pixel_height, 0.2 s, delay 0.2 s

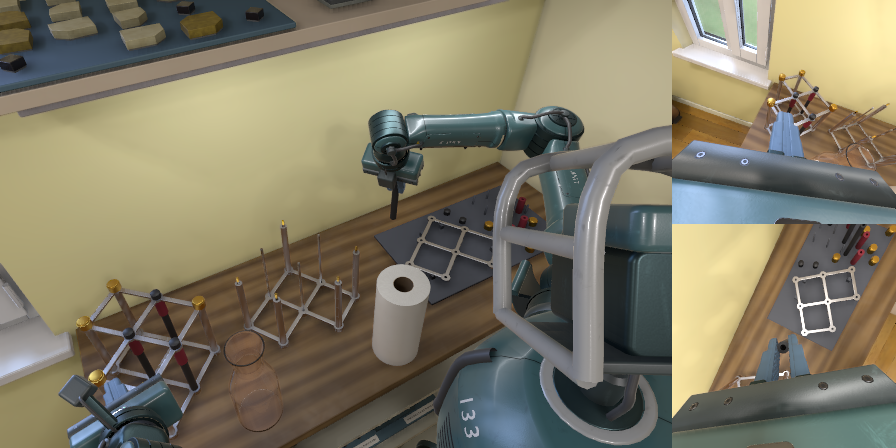R 121 634 786, 18 90 41, 92 0 -39, 14. L -300 589 304, -54 49 68, 78 -1 63, 0. Base. Camera 906, -1 69 73, 100 1 0

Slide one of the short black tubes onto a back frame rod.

R353199284499484500494 L114389317500500500500
